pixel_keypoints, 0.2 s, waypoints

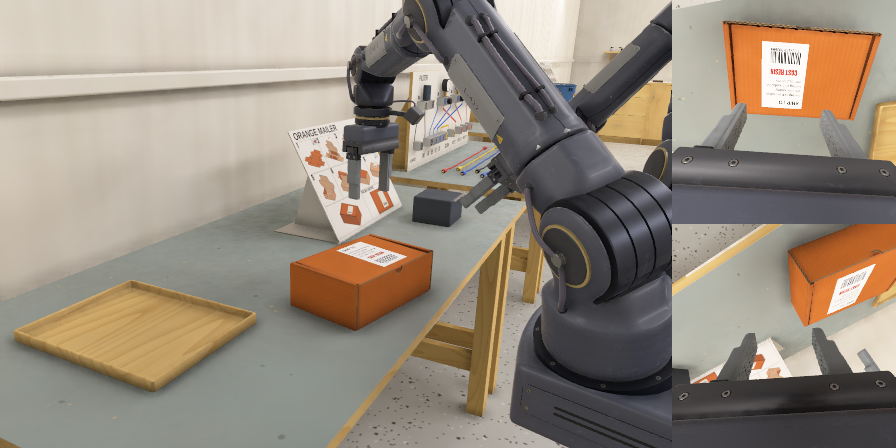R 276 -40 1145, -67 61 42, -61 -14 -78, 60. L 63 -67 1085, -2 96 29, -66 21 -72, 80. Base. Camera 462, 2 -96 -29

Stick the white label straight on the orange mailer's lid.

done
